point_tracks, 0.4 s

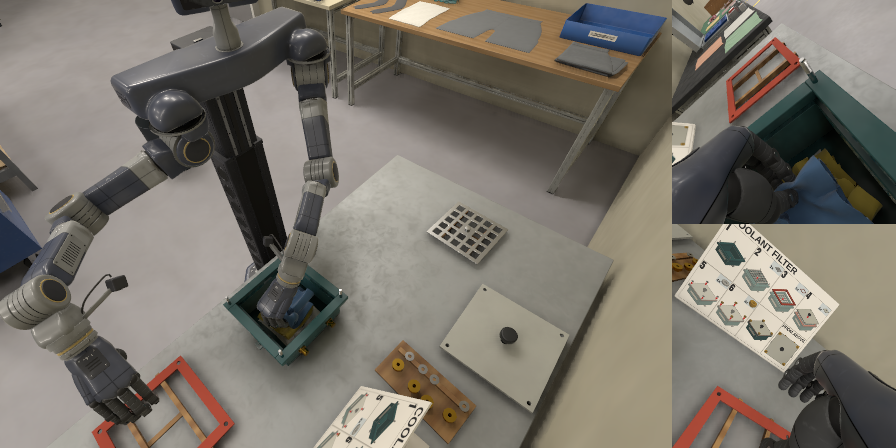R -362 307 653, 11 69 72, 73 43 -53, 55, tips 15 12 124, 21 82 125, 4 82 125, -13 82 121, -28 84 109. L -157 243 938, 6 63 77, 68 -59 43, 0, tips 15 -38 125, 21 -54 126, 4 -53 126, -13 -50 122, -28 -51 110. Base. Camera 916, -5 -65 -76
0: (103.2, 361.4, 0.567)
1: (132.8, 374.2, 0.672)
2: (150.0, 401.5, 0.633)
3: (0.015, 0.012, 0.124)
4: (0.021, 0.082, 0.125)
5: (0.004, 0.082, 0.125)
6: (-0.013, 0.082, 0.121)
7: (-0.028, 0.084, 0.109)
10: (266.9, 292.0, 0.846)
11: (279.2, 310.8, 0.943)
12: (273.6, 316.1, 0.934)
13: (0.015, -0.038, 0.125)
14: (0.021, -0.054, 0.126)
15: (0.004, -0.053, 0.126)
16: (-0.013, -0.050, 0.122)
17: (-0.028, -0.051, 0.110)
base: (0.000, 0.000, 0.000)

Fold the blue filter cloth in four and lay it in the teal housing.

0: (103.2, 361.4, 0.567)
1: (132.8, 374.1, 0.673)
2: (150.0, 401.6, 0.633)
7: (-0.027, 0.084, 0.109)
10: (266.2, 288.5, 0.836)
11: (280.9, 306.1, 0.936)
12: (268.7, 317.1, 0.917)
13: (0.015, -0.027, 0.124)
14: (0.021, -0.066, 0.125)
15: (0.004, -0.065, 0.125)
16: (-0.013, -0.065, 0.122)
17: (-0.027, -0.067, 0.110)
